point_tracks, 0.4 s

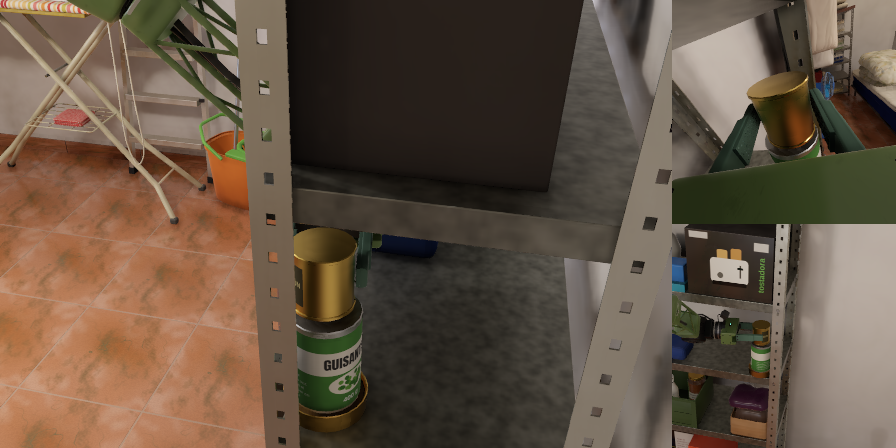R -13 48 671, -8 50 -86, -100 -4 6, 64. Camera 564, 1 -85 -52
0: (331.8, 212.7, 0.775)
1: (364.9, 274.9, 0.669)
2: (278.7, 270.7, 0.674)

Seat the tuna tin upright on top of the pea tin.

0: (333.0, 216.9, 0.776)
1: (360.4, 281.3, 0.671)
2: (284.2, 276.9, 0.676)
